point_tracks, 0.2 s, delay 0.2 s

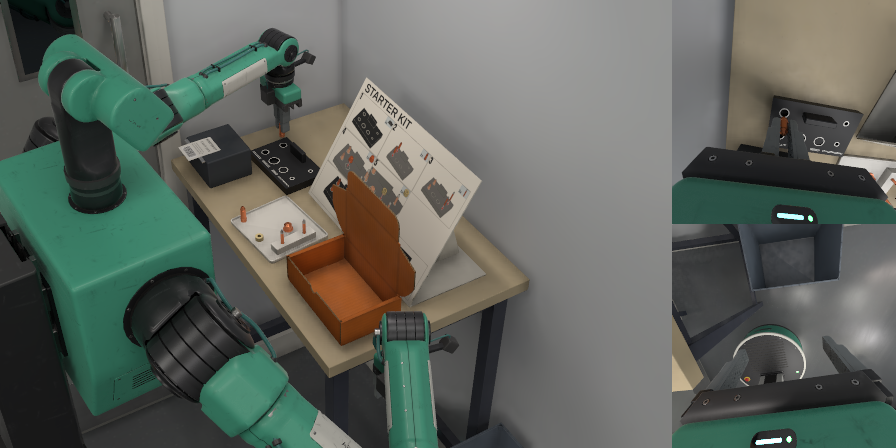R 115 339 1807, 0 76 65, 56 54 -63, 110. L -126 -234 2364, 1 76 65, 56 53 -64, 12. Base. Camera 1436, 0 -76 -65
0: (401.4, 366.9, 1.729)
1: (377.7, 388.2, 1.848)
2: (420.7, 435.7, 1.765)
10: (279.1, 80.3, 2.287)
11: (285.1, 126.9, 2.354)
12: (278.1, 120.6, 2.374)
base: (0.000, 0.000, 0.000)

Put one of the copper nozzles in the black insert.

0: (401.4, 367.1, 1.728)
1: (377.7, 388.3, 1.848)
2: (420.7, 435.8, 1.765)
10: (279.6, 85.8, 2.296)
11: (285.1, 131.5, 2.366)
12: (279.0, 125.9, 2.383)
